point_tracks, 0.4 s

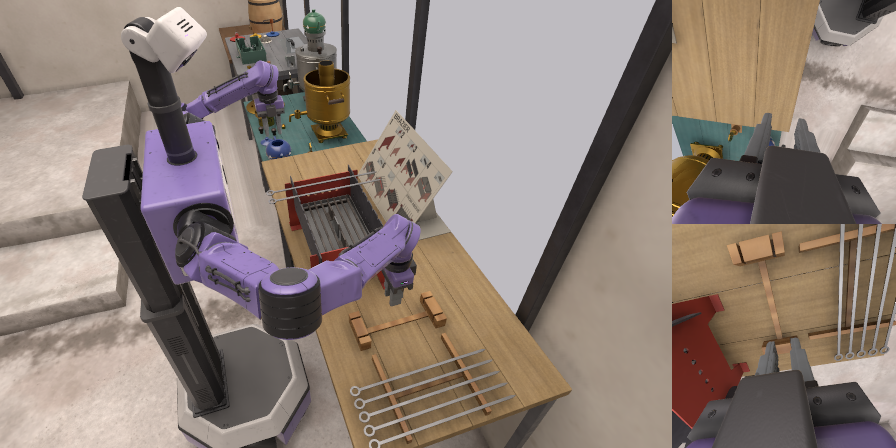R 141 179 1025, 3 74 68, 29 64 -71, 21. L -230 -341 1513, 3 74 67, -96 21 -19, 35. Base. Camera 991, -3 -74 -67
0: (395.3, 262.5, 0.944)
1: (388.8, 288.8, 1.039)
2: (395.2, 301.4, 1.010)
10: (267.6, 99.1, 1.433)
11: (264.7, 131.2, 1.508)
12: (279.5, 128.7, 1.518)
base: (0.000, 0.000, 0.000)

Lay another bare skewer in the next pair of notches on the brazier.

0: (415.4, 310.2, 0.920)
1: (407.0, 332.9, 1.015)
2: (414.2, 347.0, 0.986)
10: (267.6, 99.1, 1.433)
11: (264.8, 131.2, 1.508)
12: (279.5, 128.7, 1.518)
